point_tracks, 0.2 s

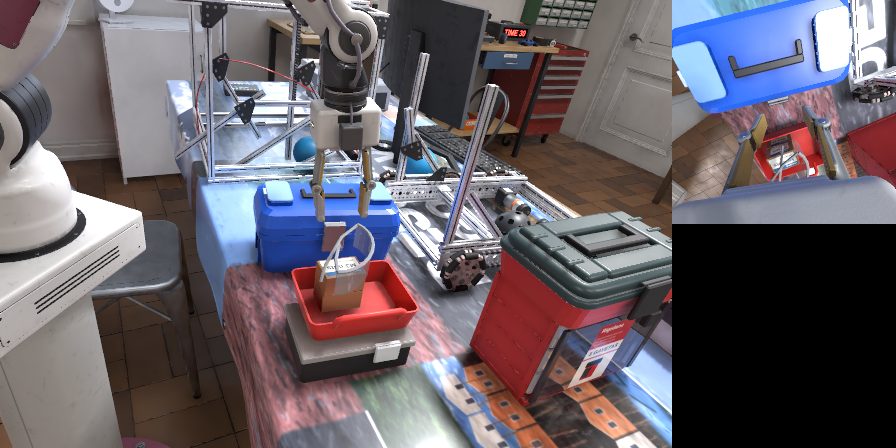R 10 -29 771, -2 84 54, 98 -9 19, 62. Camera 534, 12 -85 -51
0: (343.1, 139.7, 0.706)
1: (317.0, 208.3, 0.763)
2: (364.3, 204.1, 0.778)

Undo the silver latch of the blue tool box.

0: (343.5, 161.3, 0.733)
1: (315.4, 225.5, 0.788)
2: (361.1, 222.8, 0.805)
